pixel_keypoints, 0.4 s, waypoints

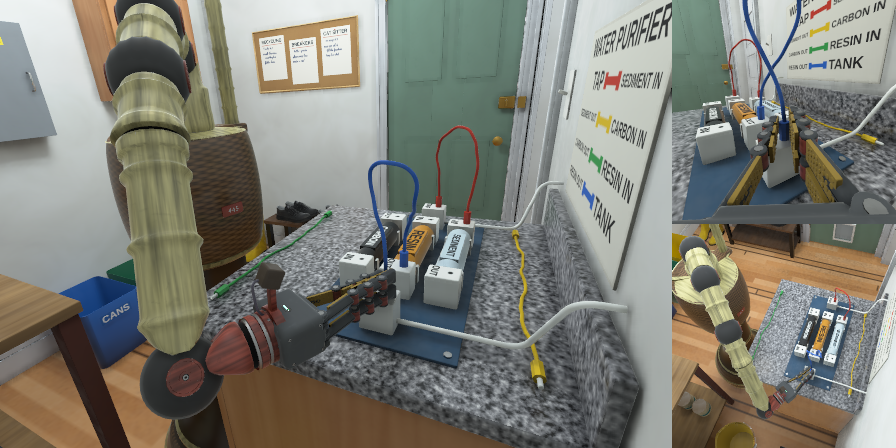R 63 88 509, 82 -27 51, 57 25 -79, 14. Base. Camera 357, -6 -93 -36

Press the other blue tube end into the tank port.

R473632499538582489546589511 B500500500
